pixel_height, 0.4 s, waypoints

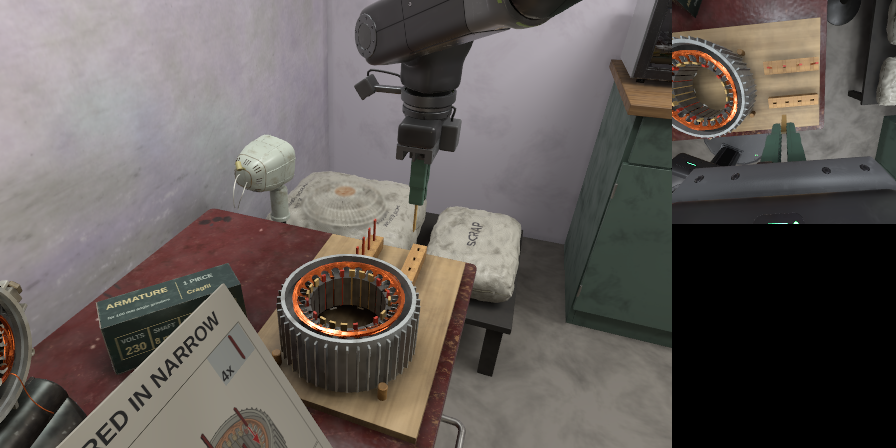R 117 318 597, 0 100 1, 37 0 93, 7. Camera 495, 0 52 85, 100 1 0

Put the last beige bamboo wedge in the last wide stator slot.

R392259165500500500493
